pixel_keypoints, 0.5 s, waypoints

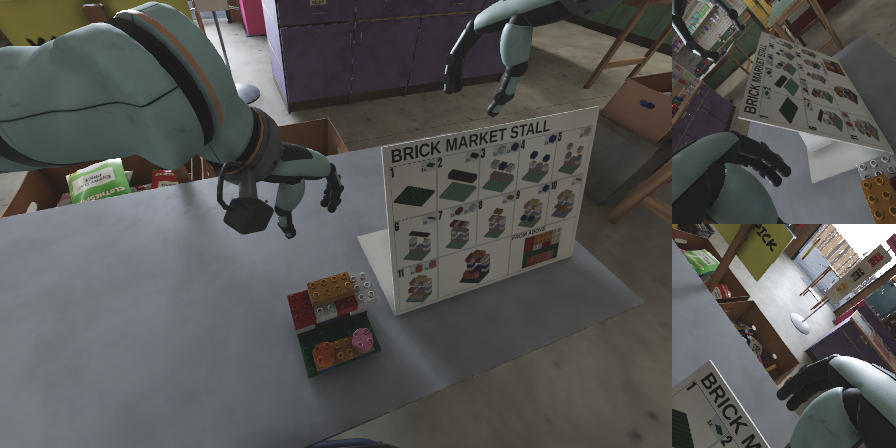R 166 -156 330, -1 64 76, -49 -67 56, 52, tips 13 7 104, 18 71 105, 3 71 105. L -31 -10 339, -1 65 76, -71 53 -46, 51, tips 13 -7 105, 17 -71 105, 3 -71 105. Base. Camera 1271, 2 -64 -77

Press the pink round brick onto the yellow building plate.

R690119499658324503616290495t500501500i500500500m500500500 L360226553378412522409364558t500500500i500500500m500500500 B500500500
